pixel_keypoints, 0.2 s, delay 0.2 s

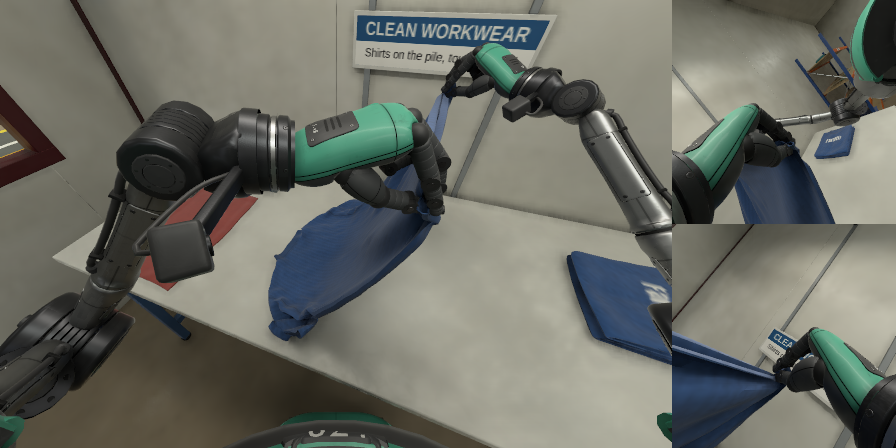R 239 -290 500, -40 -10 91, -29 -93 -23, 0, tips 12 36 125, 23 44 124, 7 51 127, -10 43 56, -22 42 51. L 91 -23 235, 70 43 57, -70 57 44, 0, tips 14 -40 124, 24 -49 125, 7 -49 126, -10 -43 56, -22 -42 51. Base. Head 0 43. Camera 1408, 0 -71 -71

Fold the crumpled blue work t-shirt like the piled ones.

R669248502611301502609286502t510547473i493482489m495475483r500500500l501500500 L505341505579472503596454503t507457474i492522488m496523484r500500500l500500500 B481453500 E499500
